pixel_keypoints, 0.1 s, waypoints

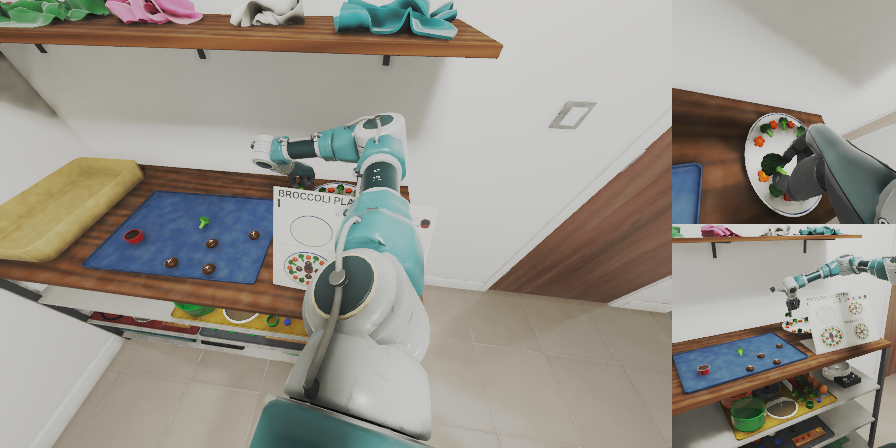R -121 -127 806, 1 66 75, 71 -53 46, 0, tips 16 35 124, 17 56 125, 7 45 63, -11 43 56, -22 42 51. Base. Head -76 48. Camera 640, 0 -67 -75

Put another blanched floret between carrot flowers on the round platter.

R463400509465446508469441509t502511497i501491497m500500500r500500500l501499500 B499500500 E502500
